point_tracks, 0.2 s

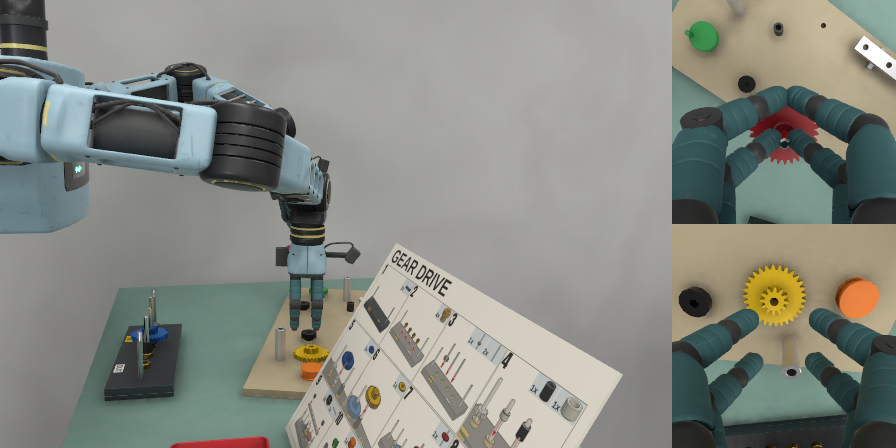R -54 162 989, -4 98 18, 7 18 -98, 33, tips 18 -25 131, 19 25 131, -19 24 131, -19 -24 131. L -57 14 1162, 29 89 35, 51 17 -84, 0, tips 19 8 129, 19 -5 128, -19 -9 130, -19 10 131. Base. Camera 424, 3 -98 -17
0: (306.1, 248.8, 0.968)
1: (304.1, 310.8, 1.015)
2: (304.5, 321.1, 0.963)
3: (0.018, -0.025, 0.131)
4: (0.019, 0.025, 0.131)
5: (-0.019, 0.024, 0.131)
6: (-0.019, -0.024, 0.131)
10: (288.7, 176.1, 1.120)
11: (309.6, 230.7, 1.154)
12: (305.0, 228.9, 1.171)
13: (0.019, 0.008, 0.129)
14: (0.019, -0.005, 0.128)
15: (-0.019, -0.009, 0.130)
16: (-0.019, 0.010, 0.131)
base: (0.000, 0.000, 0.000)

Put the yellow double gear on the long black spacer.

0: (302.4, 254.7, 0.974)
1: (297.5, 316.1, 1.020)
2: (303.8, 326.5, 0.970)
5: (-0.019, 0.025, 0.131)
10: (288.7, 175.9, 1.120)
11: (309.7, 230.6, 1.153)
12: (304.7, 228.7, 1.172)
13: (0.019, 0.010, 0.130)
14: (0.019, -0.007, 0.129)
15: (-0.019, -0.005, 0.129)
16: (-0.019, 0.007, 0.129)
